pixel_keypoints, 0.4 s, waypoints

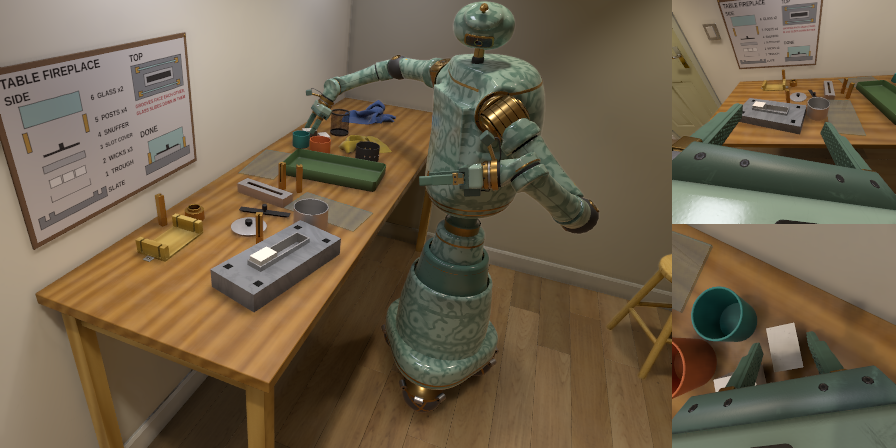R -115 -421 2149, -52 81 28, -33 -49 81, 62. L 218 -106 1131, -93 3 36, 35 -17 92, 110. Base. Camera 761, 6 -86 -50

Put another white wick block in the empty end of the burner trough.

R487321500475359506472354494 L645426500 B500500500
